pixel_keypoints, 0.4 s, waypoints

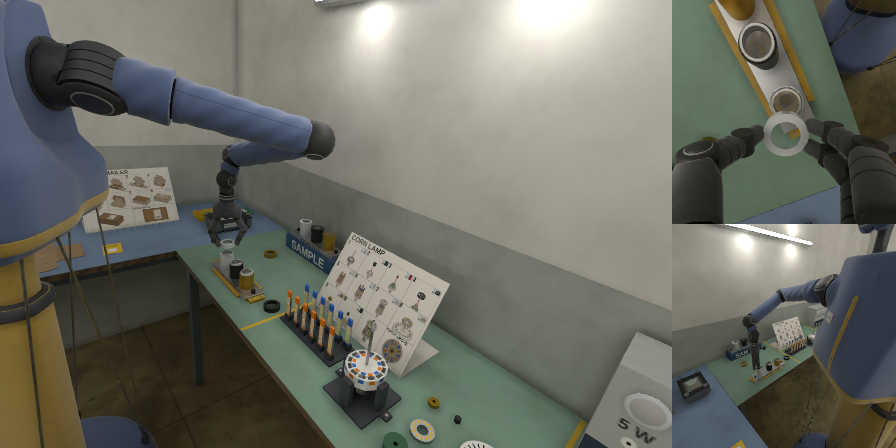R -451 70 1405, -9 93 36, -98 -2 -20, 50, tips 0 -36 176, 15 36 178, -15 36 178. Base. Camera 730, 10 -93 -36

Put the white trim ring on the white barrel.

R391485501399526499385525502t500519495i500484497m500484497 B500500500
